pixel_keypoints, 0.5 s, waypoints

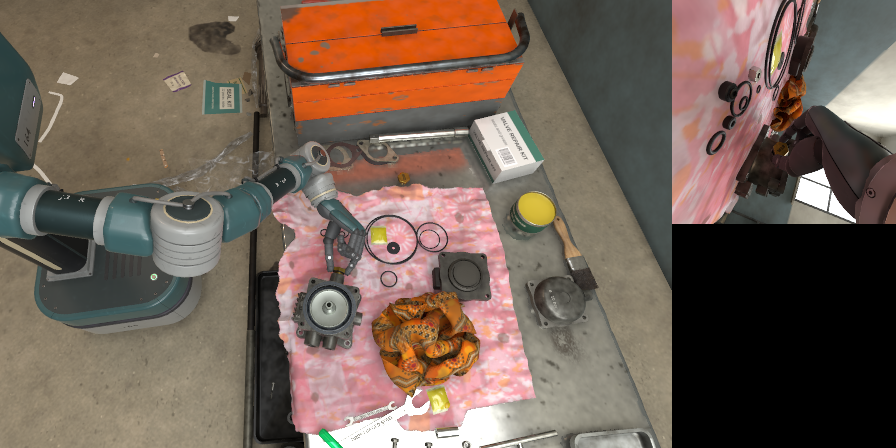R 8 88 848, -19 98 1, 98 19 -8, 10, tips 14 29 125, 16 64 126, 7 45 71, -10 41 64, -21 40 58. Camera 862, 2 -41 -91

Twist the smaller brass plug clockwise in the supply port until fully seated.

R514477500494559500512566500t497495500i503504500m500500499r500500500l500500500
